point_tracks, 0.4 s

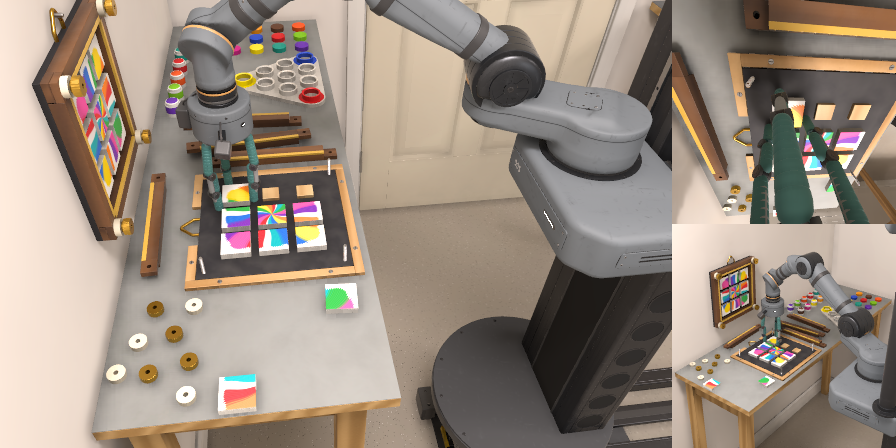R -189 -58 1036, 0 73 69, 61 -54 58, 59. Camera 700, 0 -72 -69
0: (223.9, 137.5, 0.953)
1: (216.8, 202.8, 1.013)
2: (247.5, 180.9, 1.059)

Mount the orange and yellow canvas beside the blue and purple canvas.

0: (224.1, 138.6, 0.955)
1: (214.9, 205.1, 1.012)
2: (249.5, 180.5, 1.063)
